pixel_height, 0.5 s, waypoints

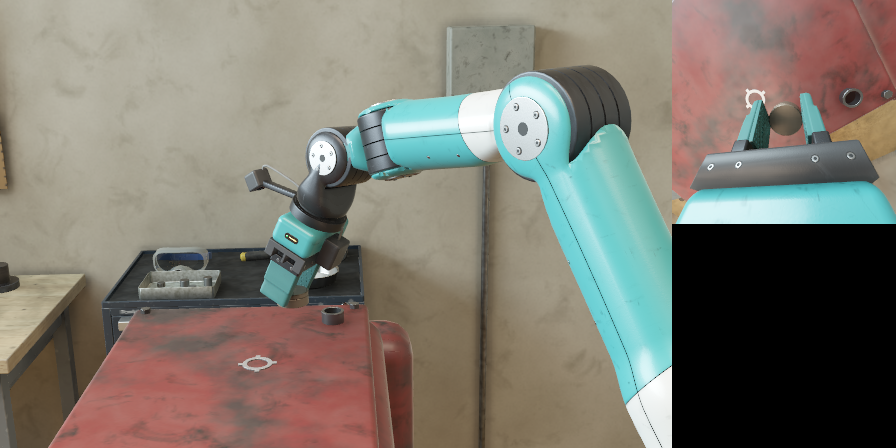R -72 355 1024, -39 90 20, 46 0 89, 39. Camera 441, -1 26 97, 100 3 0

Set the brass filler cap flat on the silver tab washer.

R263310070499495500490
